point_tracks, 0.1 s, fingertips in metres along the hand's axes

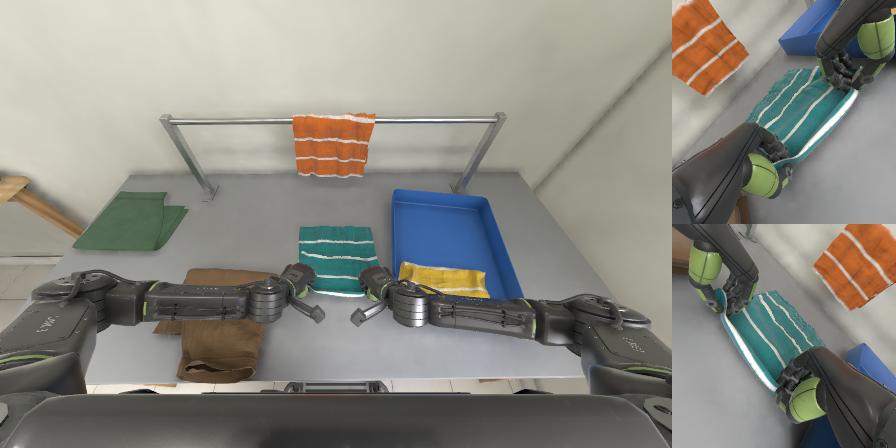R 91 196 658, -3 58 82, -34 -77 54, 0, tips 17 45 119, 21 58 123, 4 61 123, -13 62 122, -28 64 109. L -84 189 662, 2 57 82, -35 77 -53, 0, tips 17 -44 120, 21 -58 123, 4 -62 123, -13 -61 122, -28 -63 109. Base. Head 0 52. Camera 652, 0 -61 -79
0: (373.4, 274.5, 0.560)
1: (367.9, 294.2, 0.652)
2: (365.1, 287.7, 0.663)
3 thumb: (0.017, 0.045, 0.119)
4 index: (0.021, 0.058, 0.123)
5 middle: (0.004, 0.061, 0.123)
6 ring: (-0.013, 0.062, 0.122)
7 little: (-0.028, 0.064, 0.109)
10: (300.2, 271.7, 0.564)
11: (304.7, 291.5, 0.657)
12: (307.6, 285.0, 0.668)
13 thumb: (0.017, -0.044, 0.120)
14 index: (0.021, -0.058, 0.123)
15 middle: (0.004, -0.062, 0.123)
16 ring: (-0.013, -0.061, 0.122)
17 little: (-0.028, -0.063, 0.109)
base: (0.000, 0.000, 0.000)
head: (0.000, 0.908)

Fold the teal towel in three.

0: (373.2, 275.0, 0.563)
1: (367.8, 294.5, 0.656)
2: (364.9, 288.1, 0.666)
3 thumb: (0.018, 0.053, 0.116)
4 index: (0.020, 0.052, 0.122)
5 middle: (0.004, 0.057, 0.123)
6 ring: (-0.013, 0.059, 0.122)
7 little: (-0.028, 0.060, 0.109)
10: (300.3, 272.1, 0.566)
11: (304.8, 291.6, 0.659)
12: (307.7, 285.3, 0.670)
13 thumb: (0.017, -0.053, 0.117)
14 index: (0.020, -0.050, 0.121)
15 middle: (0.004, -0.058, 0.122)
16 ring: (-0.013, -0.057, 0.122)
17 little: (-0.028, -0.059, 0.109)
